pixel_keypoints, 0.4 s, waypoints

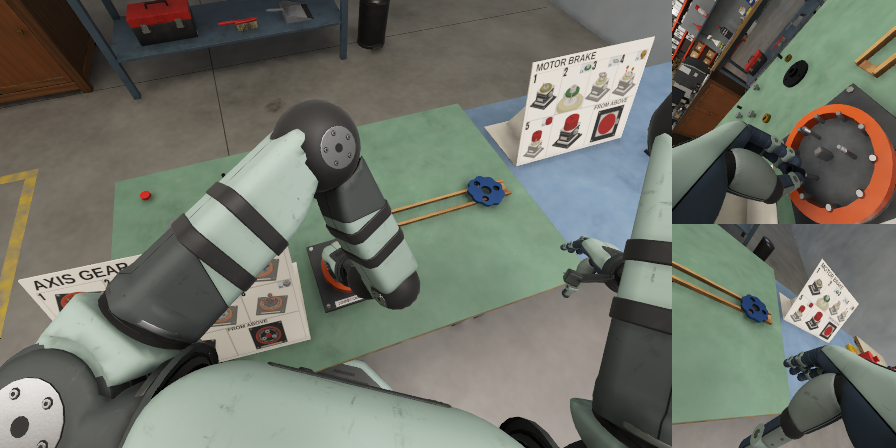R 447 87 576, -1 50 87, 37 -80 46, 81, tips 13 -10 103, 18 89 104, 3 90 105, -11 90 102. L 12 98 683, 0 50 87, 54 73 -42, 3, tips 12 -30 104, 20 -46 106, 6 -47 105, -8 -36 47. Base. Head 12 60. Camera 717, 0 -50 -87

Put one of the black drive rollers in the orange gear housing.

R780524500t500500500i500500500r500500500 L505534527506571525502562521t502492498i498504498m500504498r500500500 B500500500 E500500
